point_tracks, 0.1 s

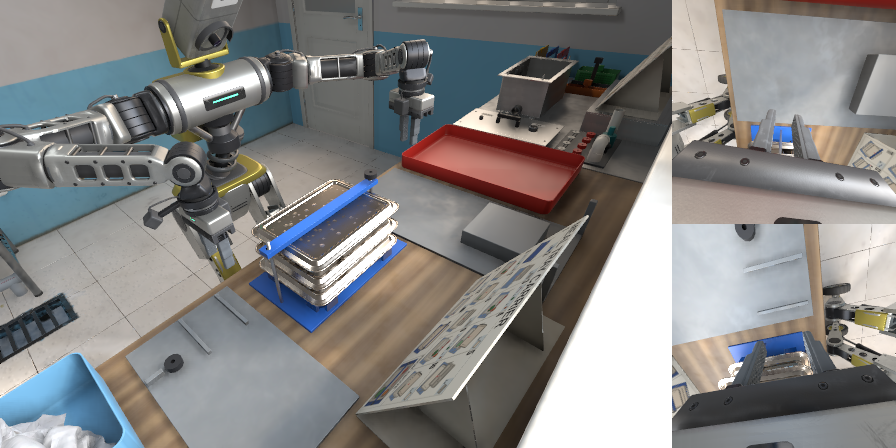R -237 64 738, 7 79 61, -74 -37 56, 52. L 196 -232 977, 6 79 61, 61 45 -65, 24. Base. Camera 1448, -7 -79 -61
0: (201.0, 206.0, 0.665)
1: (228.7, 261.8, 0.717)
2: (208.9, 247.1, 0.758)
10: (410.4, 91.9, 0.903)
11: (413.7, 139.3, 0.963)
12: (401.7, 134.5, 0.991)
base: (0.000, 0.000, 0.000)

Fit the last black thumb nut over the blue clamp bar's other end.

0: (181.8, 228.6, 0.643)
1: (211.5, 284.6, 0.695)
2: (192.1, 268.2, 0.736)
10: (410.4, 91.8, 0.903)
11: (413.8, 139.2, 0.962)
12: (401.8, 134.4, 0.991)
